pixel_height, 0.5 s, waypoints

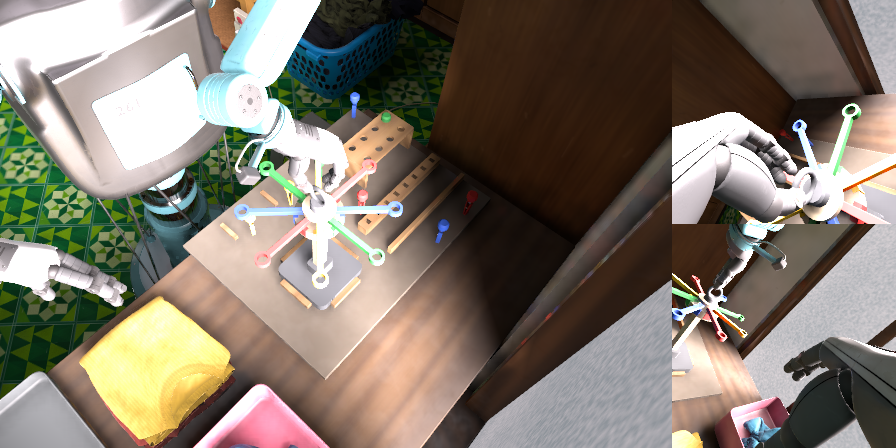R -327 638 285, 34 94 -4, 93 -34 -11, 96, tips 15 -12 123, 21 106 124, 4 106 125. L -17 674 491, 0 100 0, -97 0 -25, 17, tips 15 -31 124, 21 -62 125, 4 -63 125. Base. Camera 991, 1 85 53, 100 -2 0

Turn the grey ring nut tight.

R080291353m500500500 L318191296500533500499t500500499i500501500m500500500 B500500500
